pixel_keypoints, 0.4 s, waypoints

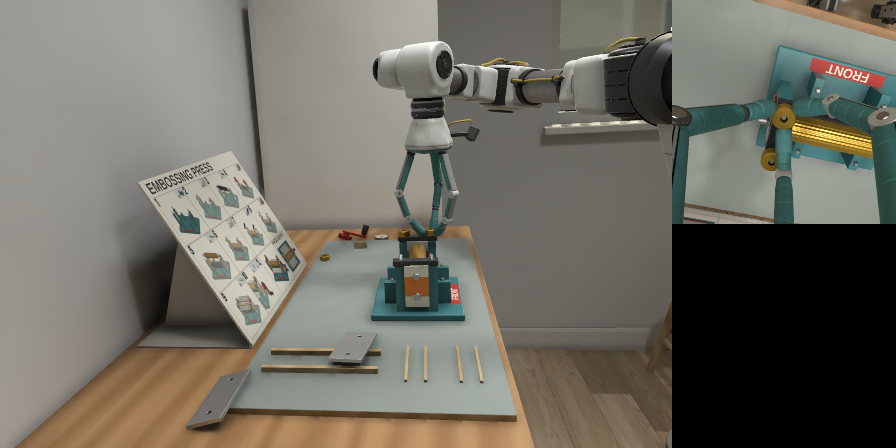R 175 10 1056, 6 97 23, -41 23 -88, 17, tips 0 -15 198, 12 7 199, -13 8 199. Base. Camera 379, -6 -97 -23

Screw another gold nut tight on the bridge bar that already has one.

R592410500597502502590510497t500496500i503502500m498501500
